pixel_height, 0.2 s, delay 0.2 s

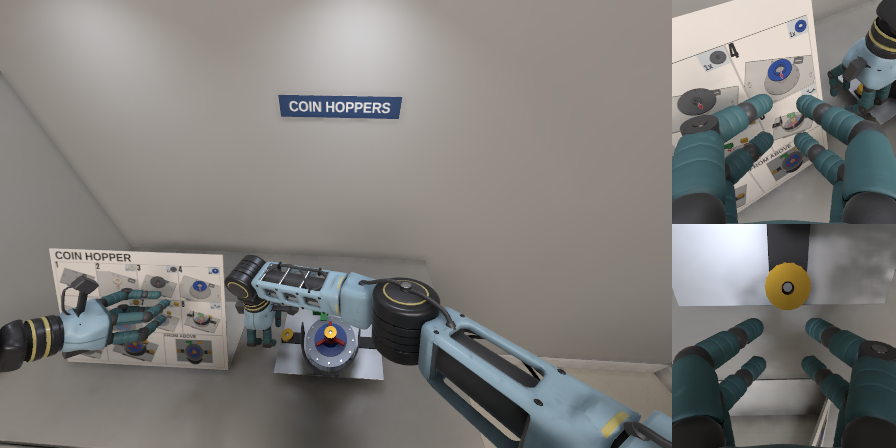R -172 599 298, 1 100 -1, -6 -1 -100, 33, tips 19 -24 131, 19 25 131, -19 23 131, -19 -24 131. L -367 437 266, 46 57 68, 83 -1 -56, 18, tips 18 17 130, 19 -17 131, -19 -17 131, -19 17 131. Base. Camera 665, 0 63 78, 100 0 0

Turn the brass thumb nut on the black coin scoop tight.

R289334066501500501499t500500500i500499500m500500500r500501500 L156307228500500500501t500500500i500499500m500500500r500500500 B500500500
